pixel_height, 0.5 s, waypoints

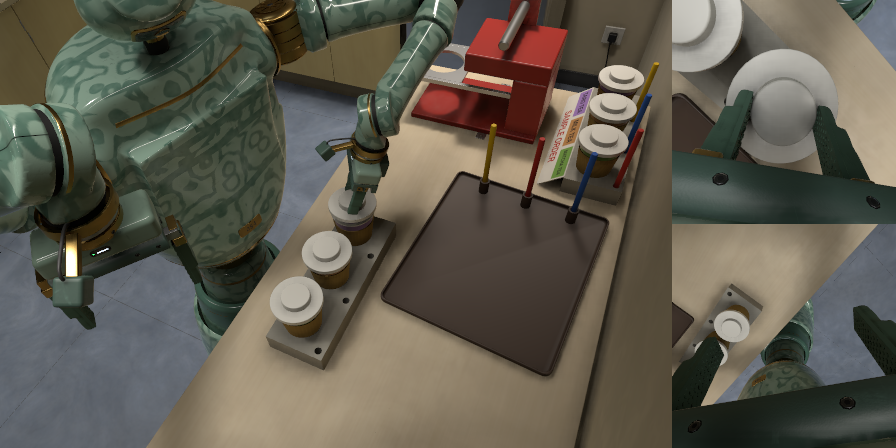R -266 465 306, 0 100 0, -91 0 -43, 110. L -50 773 707, -30 95 -2, -7 0 100, 51. Base. Camera 936, -8 77 64, 99 11 0

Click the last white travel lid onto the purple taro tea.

R140293471 L351203140500501499498
